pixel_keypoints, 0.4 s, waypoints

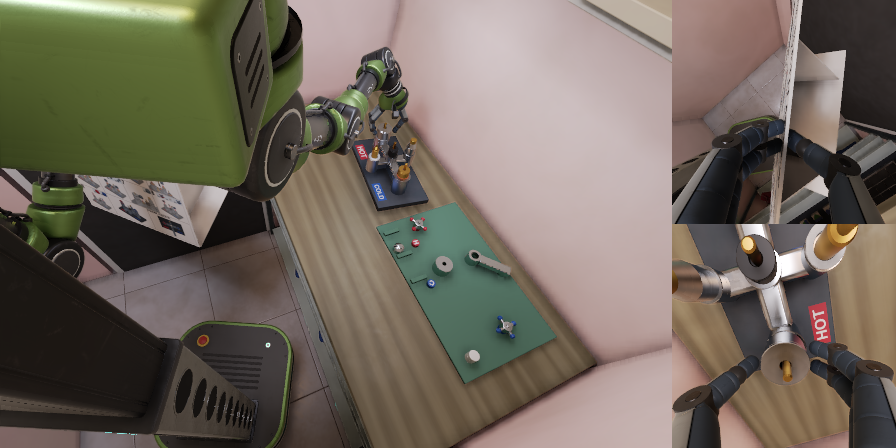R 166 -322 1088, -9 54 83, -99 2 -13, 54, tips 0 -36 145, 12 35 146, -12 35 147. L -563 -189 800, -36 54 76, 35 -67 65, 0, tips 0 7 144, 12 -6 146, -12 -7 146. Base. Camera 1671, 8 -56 -82

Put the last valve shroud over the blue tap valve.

R567299449570349455545348453t500499500i500501500m500501500 L265327499278382499271389499t500475485i500524485m500523487 B500500500
